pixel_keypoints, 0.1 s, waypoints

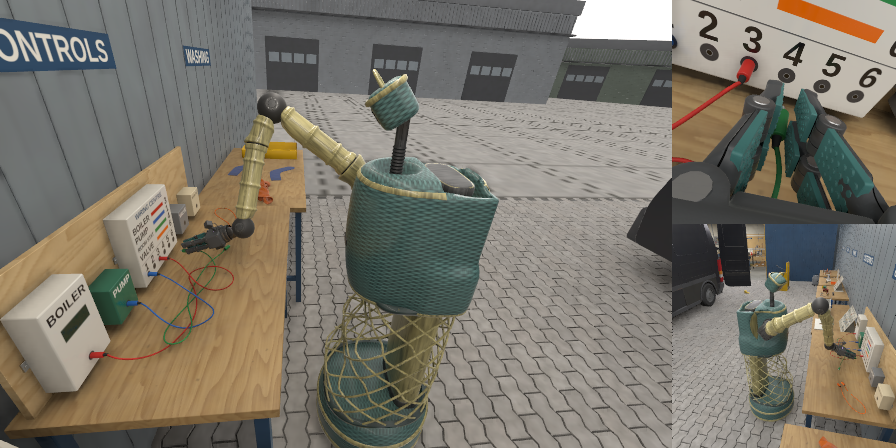R -583 87 1195, -95 32 6, -11 -48 87, 14. Base. Camera 753, 6 -88 -47

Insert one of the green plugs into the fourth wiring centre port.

R373518497345535502347531492 B500500500
